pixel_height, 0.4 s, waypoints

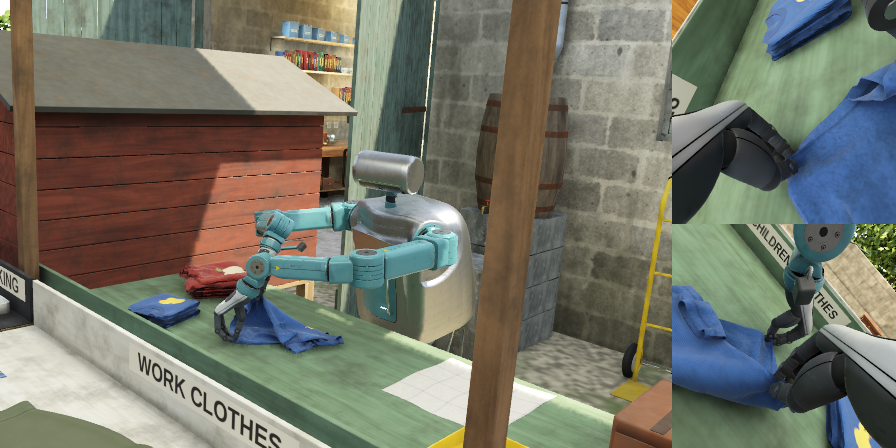R -187 626 1905, -2 100 -4, -51 -5 -86, 0, tips 15 43 122, 19 57 125, 4 54 124. L -238 703 1768, 17 98 1, 98 -17 3, 0, tips 15 -42 122, 19 -55 125, 4 -53 123. Base. Camera 718, 1 20 98, 100 -6 0

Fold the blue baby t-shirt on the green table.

R257294093t503521490i500482492m500495498 L234333024499499502500t503480491i501518492m500504498 B500500500
